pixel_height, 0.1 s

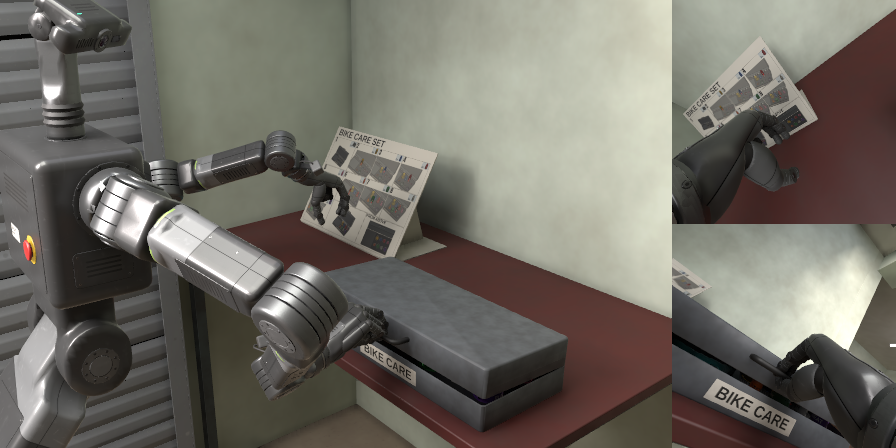R 62 641 1191, 71 49 51, 40 -87 28, 0, tips 14 40 123, 23 52 126, 6 50 124, -10 43 56, -22 42 51. L -24 584 1675, 10 99 9, -75 14 -64, 46, tips 15 -17 124, 24 -77 125, 6 -77 125, -10 -40 66, -21 -39 60. Base. Camera 736, -1 34 94, 100 2 0

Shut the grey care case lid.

R376336086499500499500t501519492i497489495m500496498r500500500l501499500 L330214152500500500501t500501500i500500500m500500500r500500500l500500500 B500500500
